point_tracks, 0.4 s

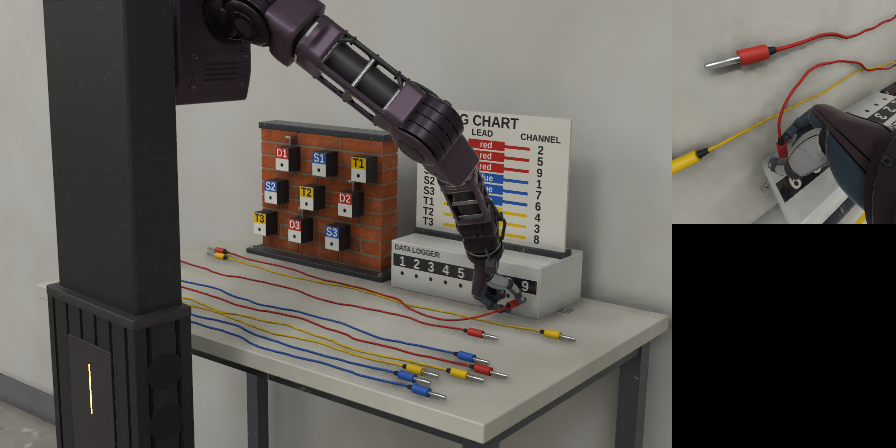R 321 144 1782, 79 53 30, -59 52 62, 12, tips 13 22 104, 13 58 105, 5 36 62, -8 34 54, -18 32 49. Base. Camera 561, 0 -98 -22
0: (462.1, 268.2, 1.746)
1: (518.0, 298.4, 1.772)
2: (505.6, 306.8, 1.792)
3: (0.013, 0.022, 0.104)
4: (0.013, 0.058, 0.105)
5: (0.005, 0.036, 0.062)
6: (-0.008, 0.034, 0.054)
7: (-0.018, 0.032, 0.049)
base: (0.000, 0.000, 0.000)

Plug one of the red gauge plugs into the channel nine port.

0: (459.2, 267.8, 1.747)
1: (515.2, 298.0, 1.773)
2: (502.8, 306.4, 1.793)
3: (0.012, 0.022, 0.104)
4: (0.012, 0.057, 0.105)
5: (0.005, 0.037, 0.062)
6: (-0.008, 0.034, 0.055)
